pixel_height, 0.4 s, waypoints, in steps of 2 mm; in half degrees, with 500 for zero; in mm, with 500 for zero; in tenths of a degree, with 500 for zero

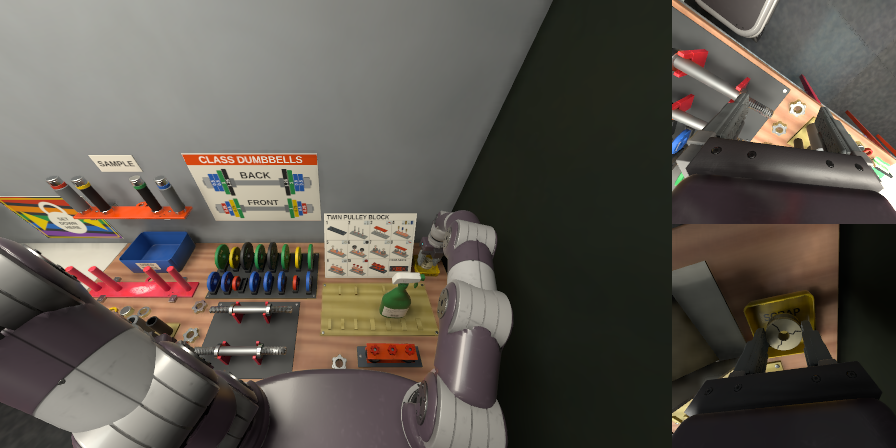R 369 743 540, 0 100 0, 100 0 -5, 48. L -402 632 141, 0 100 0, -91 0 -42, 94. Base. Camera 1535, 0 70 71, 100 0 0

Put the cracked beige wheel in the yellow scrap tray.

R425263387500500500490 L169368451500500500500 B500500500
